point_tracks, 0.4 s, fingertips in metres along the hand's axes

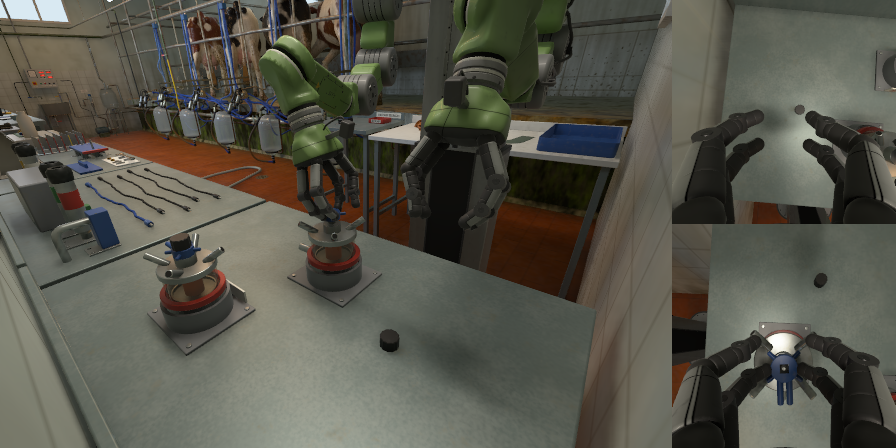R 2 -29 574, 33 93 19, -60 36 -72, 49, tips 18 -32 146, 18 32 146, -18 22 145, -18 -22 145. L 138 -14 395, -20 97 11, -80 -23 55, 46, tips 19 31 147, 18 -30 147, -18 -31 146, -18 31 146. Base. Camera 383, -4 -90 -44
0: (313.6, 143.6, 0.551)
1: (346.6, 201.6, 0.598)
2: (324.3, 213.7, 0.549)
3 thumb: (0.018, -0.032, 0.146)
4 index: (0.018, 0.032, 0.146)
5 middle: (-0.018, 0.022, 0.145)
6 ring: (-0.018, -0.022, 0.145)
10: (467.7, 115.6, 0.382)
11: (419.5, 206.6, 0.413)
12: (471.3, 217.4, 0.377)
13 thumb: (0.019, 0.031, 0.147)
14 index: (0.018, -0.030, 0.147)
15 middle: (-0.018, -0.031, 0.146)
16 ring: (-0.018, 0.031, 0.146)
base: (0.000, 0.000, 0.000)

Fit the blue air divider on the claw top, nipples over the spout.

0: (314.2, 149.4, 0.555)
1: (347.0, 206.5, 0.603)
2: (324.8, 219.0, 0.553)
5 middle: (-0.018, 0.007, 0.140)
6 ring: (-0.018, -0.007, 0.139)
10: (467.6, 115.6, 0.382)
11: (419.2, 206.5, 0.414)
12: (471.3, 217.4, 0.377)
14 index: (0.018, -0.031, 0.147)
15 middle: (-0.018, -0.032, 0.146)
